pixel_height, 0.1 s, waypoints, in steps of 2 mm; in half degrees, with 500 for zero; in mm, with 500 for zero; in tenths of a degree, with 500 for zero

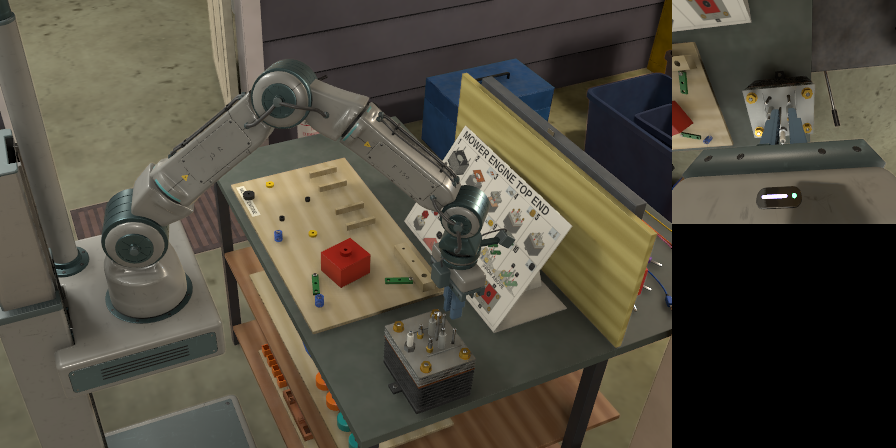R 214 1026 1042, 0 100 0, 39 0 -92, 12. Base. Camera 1926, 0 62 78, 100 0 0

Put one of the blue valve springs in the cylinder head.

R435280467499500500524 B500500500
